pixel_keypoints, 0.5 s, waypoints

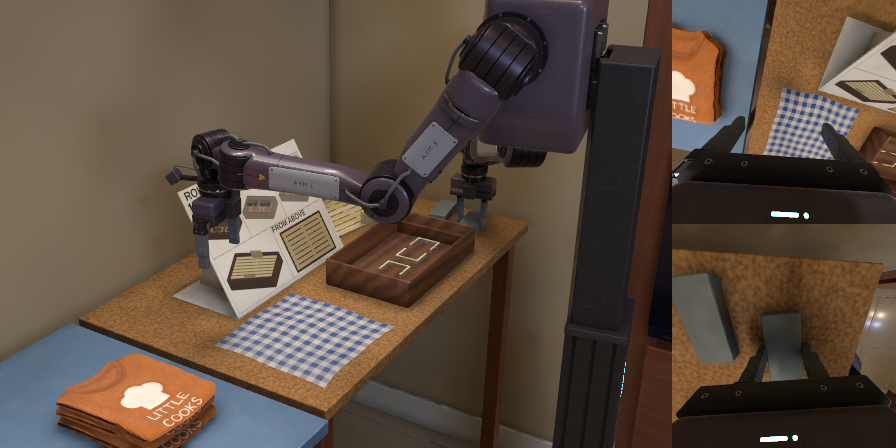R 355 -9 2414, 1 91 41, 91 16 -37, 48. L -227 50 1801, 0 91 41, 38 -38 84, 110. Base. Camera 1002, 0 -91 -41

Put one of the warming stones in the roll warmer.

R634390482620452481642457482 L380452500399518500367557500 B500500500
